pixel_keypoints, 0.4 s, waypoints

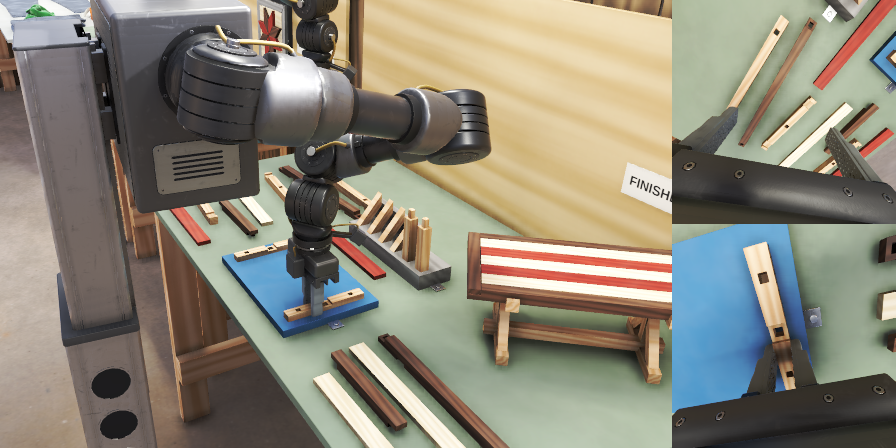R -42 149 1206, -1 89 46, 49 40 -77, 19. L -45 -242 1581, -1 89 46, -61 36 -71, 110. Base. Camera 714, 1 -89 -46

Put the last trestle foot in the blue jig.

R476534500469609505483630495 L480275500 B500500500
